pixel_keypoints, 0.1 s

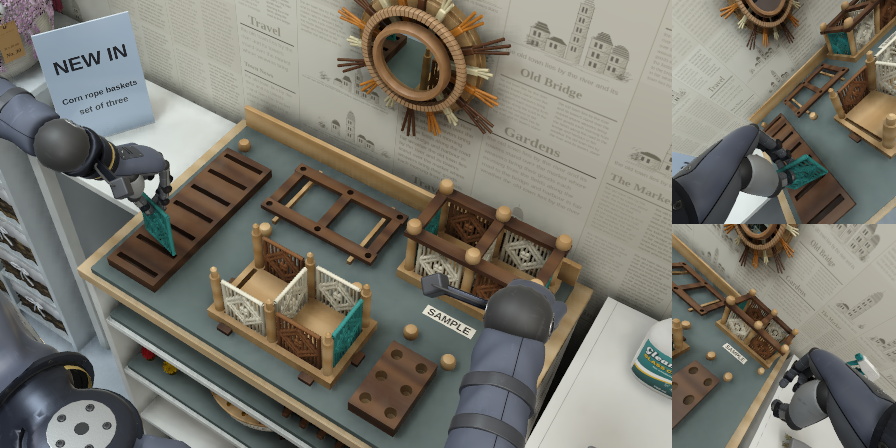R 226 150 1077, -1 64 77, 46 -68 57, 9, tips 15 30 124, 15 64 125, 6 44 74, -10 40 66, -21 39 59. L -292 -31 1310, 0 65 76, -69 55 -47, 3, tips 15 -37 125, 24 -55 126, 7 -56 125, -10 -40 60, -21 -40 54. Base. Camera 1931, 1 -65 -76

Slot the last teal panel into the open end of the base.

R686588500665683499674653501t500500500i500499500m500500500r500500500l500500500 L312395496320478497331471495t502486495i498509497m499506497r500500498l500500499 B500500500
